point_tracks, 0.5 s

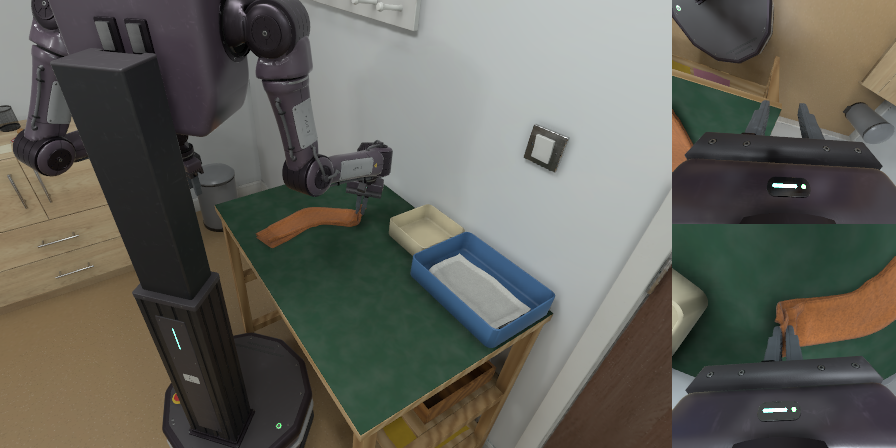R 79 -45 1308, -11 77 63, -98 -18 5, 5. L -464 -117 1310, 2 74 67, -73 -44 52, 41. Base. Camera 803, 1 -79 -61
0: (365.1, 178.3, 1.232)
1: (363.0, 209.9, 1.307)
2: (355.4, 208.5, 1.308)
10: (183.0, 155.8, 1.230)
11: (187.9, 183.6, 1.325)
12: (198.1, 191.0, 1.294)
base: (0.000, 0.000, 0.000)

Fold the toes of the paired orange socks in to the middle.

0: (365.5, 178.2, 1.234)
1: (362.6, 209.7, 1.309)
2: (356.6, 208.6, 1.310)
10: (183.3, 155.8, 1.230)
11: (188.1, 183.5, 1.326)
12: (198.4, 191.0, 1.295)
